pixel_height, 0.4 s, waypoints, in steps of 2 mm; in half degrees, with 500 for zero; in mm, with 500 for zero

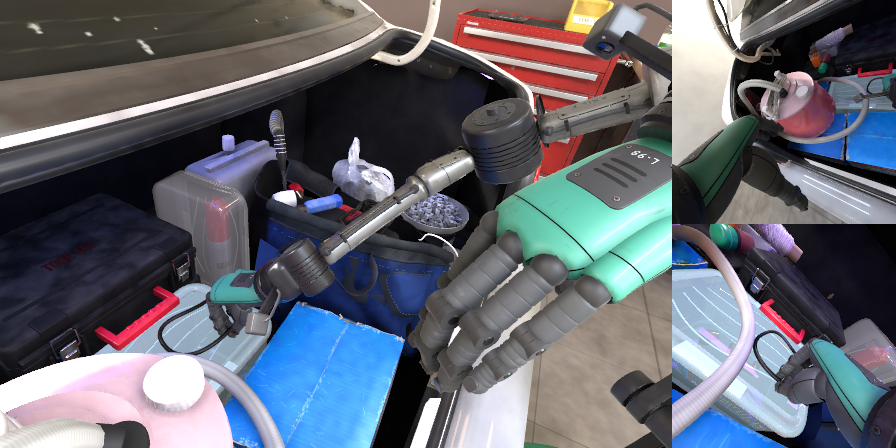R -128 549 477, -11 99 7, -93 -13 35, 0, tips 14 40 125, 19 55 127, 4 51 126, -13 48 122, -27 49 109. L 133 197 192, 0 100 0, 95 0 31, 96, tips 15 12 123, 21 -106 124, 4 -106 125, -13 -107 122, -28 -104 102. Camera 1165, 5 55 83, 100 -10 0

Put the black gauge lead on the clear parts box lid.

R228328309500501500555t501461500i502536501m499542502r498543504l496542498 L503324484500500500500
